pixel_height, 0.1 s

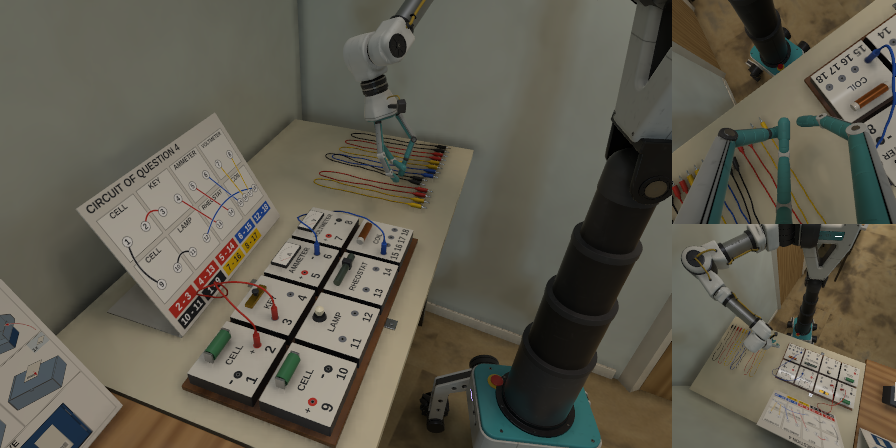R 159 581 981, 32 93 -19, -95 32 -7, 19, tips 0 0 197, 24 13 200, 18 -10 178. Base. Camera 711, 0 60 80, 100 0 0

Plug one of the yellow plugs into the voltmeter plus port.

R399176100484491483499t500500500i500500500m500500500 B500500500
